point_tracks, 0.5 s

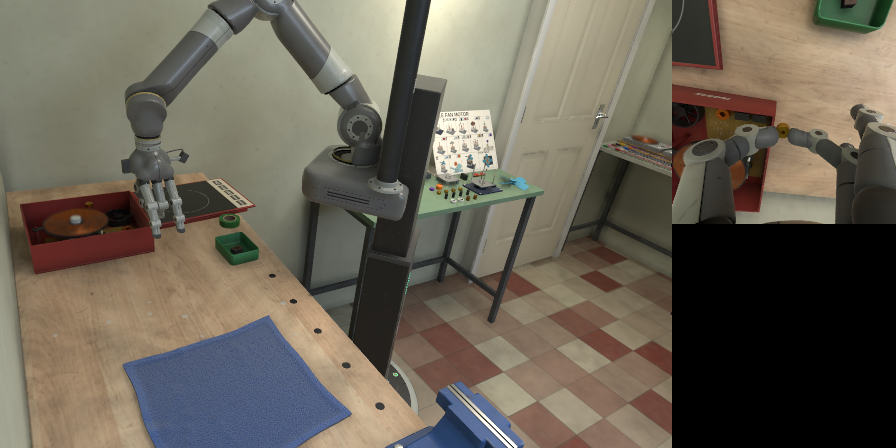R -468 -27 1272, -10 90 43, 65 39 -65, 10, tips 0 -19 158, 30 96 176, 0 15 160, -30 95 176. Base. Camera 1615, 12 -88 -46
0: (148.8, 168.2, 1.221)
1: (149.2, 210.4, 1.282)
2: (154.1, 214.7, 1.263)
3: (0.000, -0.019, 0.158)
4: (0.030, 0.096, 0.176)
5: (0.000, 0.015, 0.160)
6: (-0.030, 0.095, 0.176)
base: (0.000, 0.000, 0.000)

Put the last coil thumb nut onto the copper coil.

0: (100.4, 168.7, 1.200)
1: (103.1, 212.7, 1.256)
2: (109.0, 214.7, 1.250)
3: (0.000, -0.012, 0.155)
4: (0.030, 0.094, 0.177)
5: (0.000, 0.005, 0.155)
6: (-0.030, 0.094, 0.176)
